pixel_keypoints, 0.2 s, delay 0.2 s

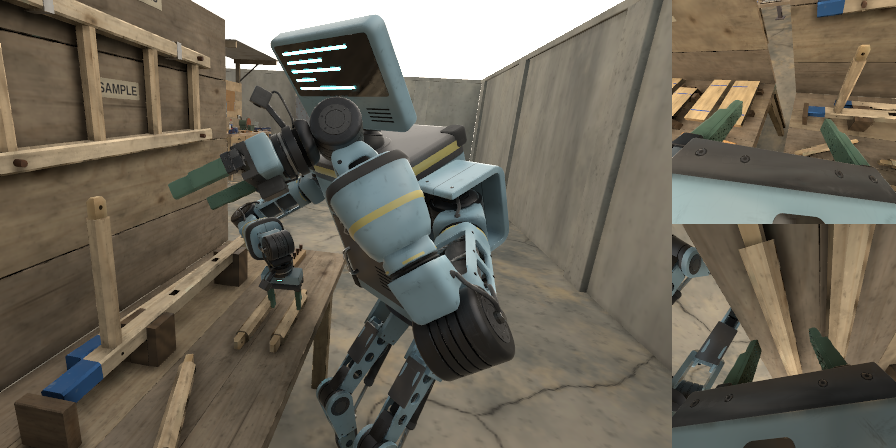R -149 239 1129, 4 87 49, -98 -5 17, 68. L -186 -40 521, -91 42 2, 5 7 100, 110. Base. Camera 620, 6 -96 -27

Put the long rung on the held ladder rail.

R451574510467622516439616515 L443401500 B500500500
